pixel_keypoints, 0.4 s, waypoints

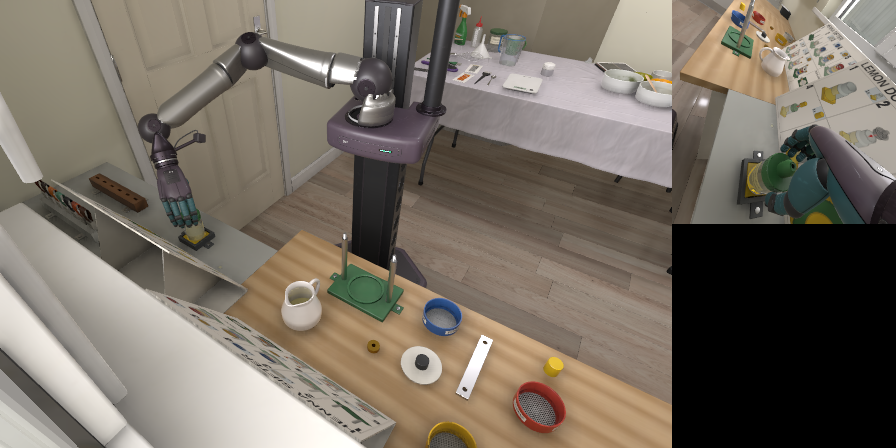R -401 -28 1059, 0 75 66, 47 59 -66, 61, tips 15 9 124, 21 84 125, 4 85 126, -13 85 121, -28 87 109. Base. Camera 771, 0 -75 -66

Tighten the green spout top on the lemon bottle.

R342428502350473497359493506t500500500i500500500m500500500r500500501l500500500
